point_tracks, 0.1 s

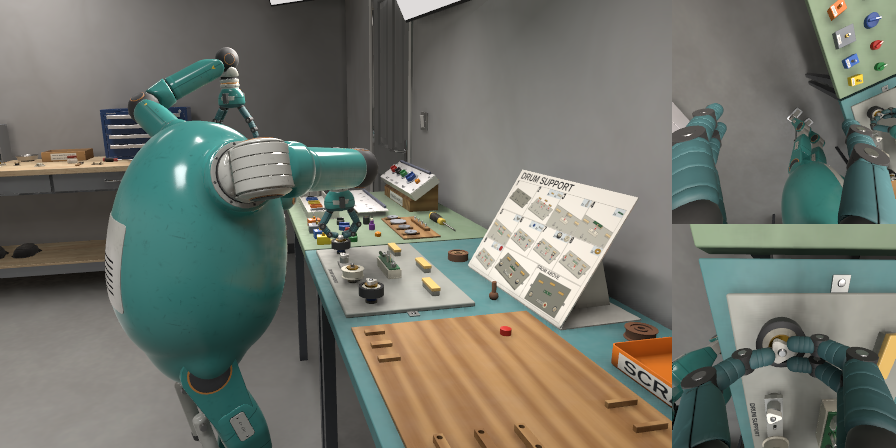R 17 42 1571, 6 96 27, 97 -12 19, 11, tips 0 -17 129, 12 11 131, -12 10 131. L -328 -291 1716, 6 96 28, 94 4 -34, 126, tips 0 75 145, 12 -74 147, -12 -74 147. Base. Camera 469, -2 -97 -24
0: (338.3, 197.8, 1.539)
1: (335.6, 237.6, 1.568)
2: (345.6, 236.4, 1.574)
3: (0.000, -0.017, 0.129)
4: (0.012, 0.011, 0.131)
5: (-0.012, 0.010, 0.131)
10: (230.2, 95.8, 1.682)
11: (254.3, 133.2, 1.691)
12: (215.1, 133.9, 1.741)
13: (0.000, 0.075, 0.145)
14: (0.012, -0.074, 0.147)
15: (-0.012, -0.074, 0.147)
base: (0.000, 0.000, 0.000)

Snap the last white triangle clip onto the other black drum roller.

0: (338.4, 203.3, 1.543)
1: (337.5, 242.7, 1.572)
2: (344.0, 241.9, 1.576)
3: (0.000, 0.009, 0.110)
4: (0.012, -0.012, 0.115)
5: (-0.012, -0.012, 0.116)
10: (230.5, 95.9, 1.684)
11: (254.6, 133.3, 1.692)
12: (215.4, 134.0, 1.742)
